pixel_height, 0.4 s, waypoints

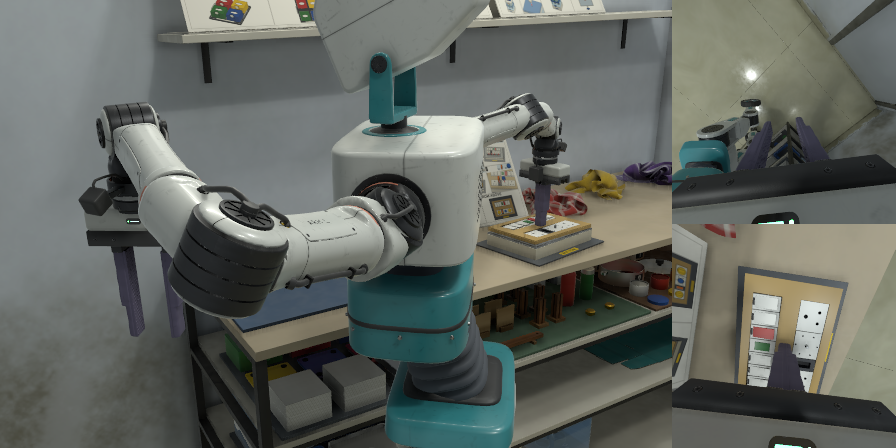R 543 565 1709, 0 100 1, 58 1 -82, 0. L -249 382 775, 0 100 1, -99 0 13, 44. Base. Camera 634, -1 31 95, 100 4 0

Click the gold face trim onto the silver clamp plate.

R540222063499499500500 L158321255500500500500 B500500500
